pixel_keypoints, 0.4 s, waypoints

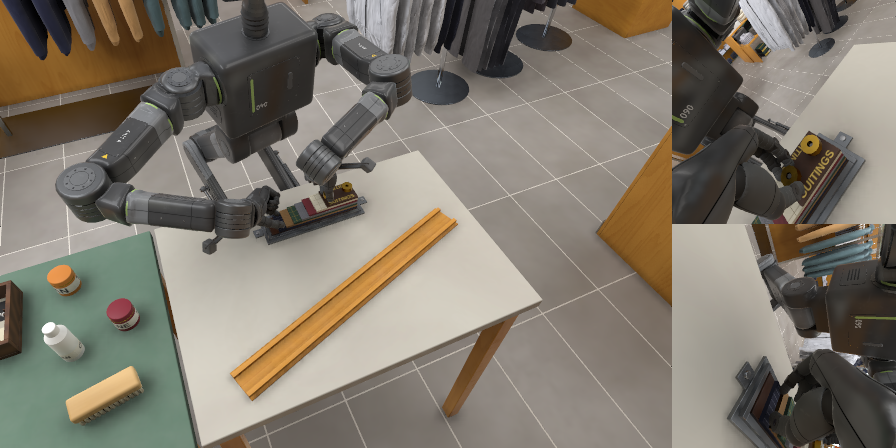R -144 -13 1111, 57 31 76, -40 -70 59, 12, tips 14 28 124, 15 68 126, 6 43 73, -10 41 65, -21 40 59. L -23 -77 1116, 0 64 77, 3 77 -64, 15, tips 24 -31 124, 24 -64 126, 5 -57 124, -10 -41 58, -22 -41 52. Base. Camera 872, 0 -65 -76

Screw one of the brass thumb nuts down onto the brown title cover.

R405467503443501501438484505t501499500i500498499m500500499r500500499l500500500 L490397501491461498491442503t500502500i500498500m500498500r500500500l500500500 B500500500
